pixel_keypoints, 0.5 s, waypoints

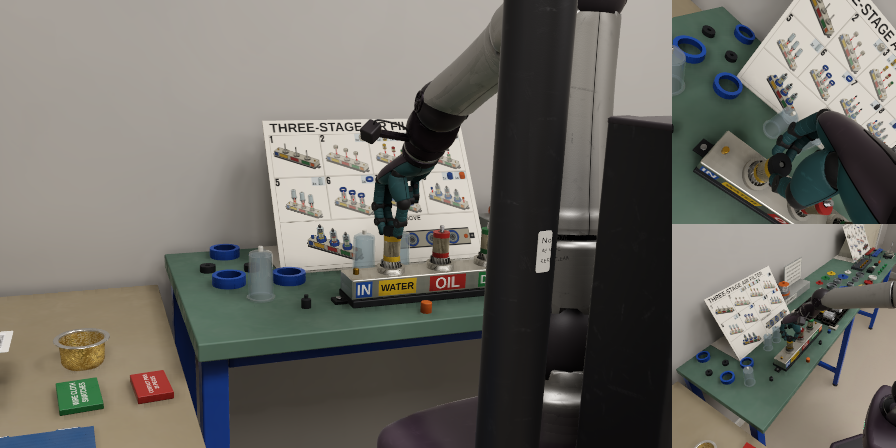R 93 7 1221, -2 97 23, -39 -21 90, 18, tips 14 30 124, 25 63 125, 6 64 125, -10 42 56, -22 42 51. Base. Camera 409, 2 -97 -23

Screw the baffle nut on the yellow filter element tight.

R557396499553507505557502494t505534484i496480492m499483492r500500500l500500500 B500500500
